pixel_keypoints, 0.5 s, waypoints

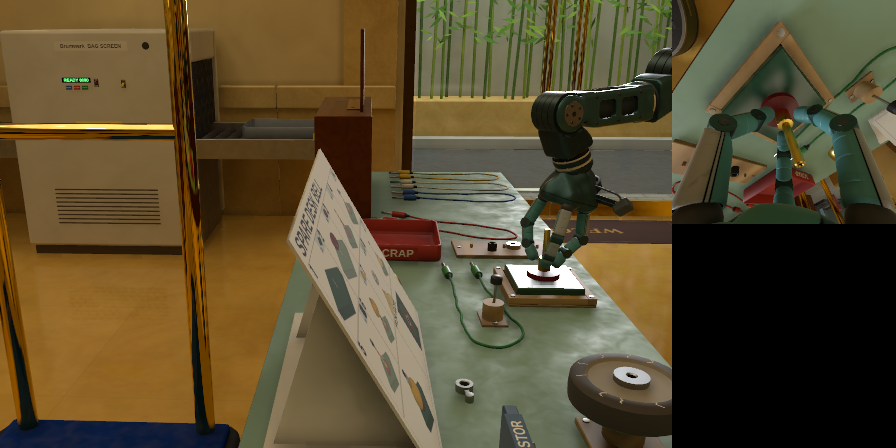R 355 55 1112, -27 94 22, -93 -19 -31, 28, tips 0 -22 153, 19 11 152, -19 11 153. Base. Camera 1323, 0 -96 -29

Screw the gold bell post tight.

R711442521705546517709549484t500500500i500500500m499500500 B500500501
